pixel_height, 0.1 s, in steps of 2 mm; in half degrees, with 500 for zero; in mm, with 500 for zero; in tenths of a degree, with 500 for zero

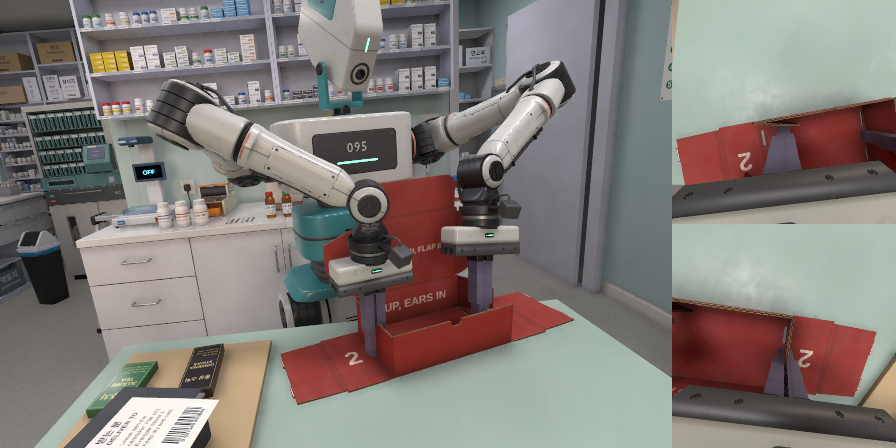R 36 367 568, -1 100 4, -95 0 -32, 3. L 223 343 583, -7 97 -22, -95 -14 -29, 0. Base. Camera 1242, -2 24 97, 100 9 0

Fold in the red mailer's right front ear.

R373351432501500501497 L480321449500500500501 B500500500
